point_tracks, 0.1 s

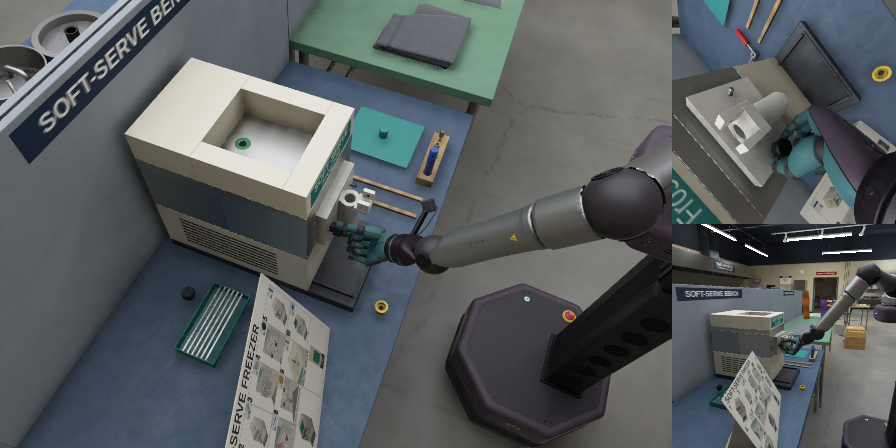R 10 11 1112, -94 -31 17, 8 26 96, 20, tips 16 22 124, 15 69 125, 6 45 71, -10 42 62, -21 41 56. Base. Camera 1188, 4 -55 -83
0: (391.1, 245.1, 1.092)
1: (338.8, 225.7, 1.093)
2: (340.2, 230.2, 1.131)
3: (0.016, 0.022, 0.124)
4: (0.015, 0.069, 0.125)
5: (0.006, 0.045, 0.071)
6: (-0.010, 0.042, 0.062)
7: (-0.021, 0.041, 0.056)
base: (0.000, 0.000, 0.000)

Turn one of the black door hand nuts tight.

0: (391.0, 245.4, 1.091)
1: (338.7, 226.0, 1.091)
2: (340.1, 230.7, 1.131)
3: (0.005, 0.022, 0.124)
4: (0.026, 0.070, 0.125)
5: (0.006, 0.045, 0.070)
6: (-0.010, 0.041, 0.061)
7: (-0.021, 0.041, 0.055)
